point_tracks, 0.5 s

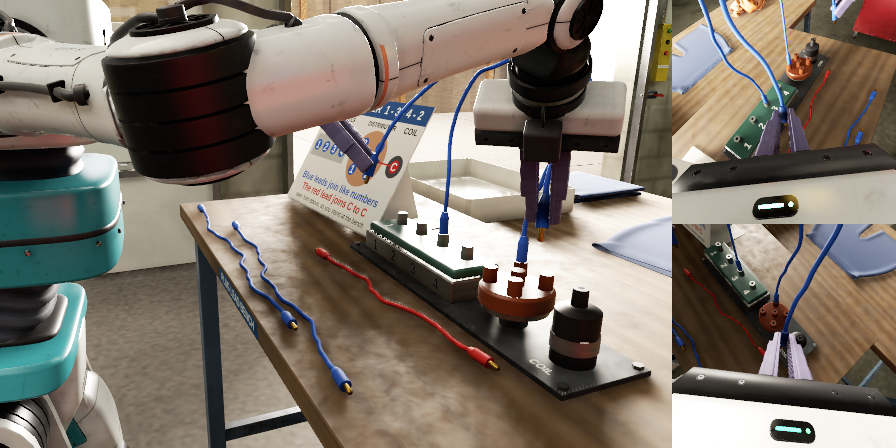R 234 -17 663, 24 61 75, 92 11 -38, 13. L 51 -102 965, 63 76 -13, -48 25 -84, 14. Base. Camera 380, 0 -96 -28
0: (545.6, 130.2, 0.572)
1: (527.3, 206.5, 0.669)
2: (558.4, 209.5, 0.657)
10: (320.0, 106.7, 0.981)
11: (361.6, 162.4, 0.951)
12: (370.4, 159.1, 0.979)
base: (0.000, 0.000, 0.000)

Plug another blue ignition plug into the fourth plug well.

0: (537.5, 149.4, 0.643)
1: (538.2, 205.3, 0.742)
2: (554.7, 207.4, 0.733)
10: (380.3, 133.3, 0.946)
11: (435.6, 182.3, 0.913)
12: (439.6, 179.9, 0.931)
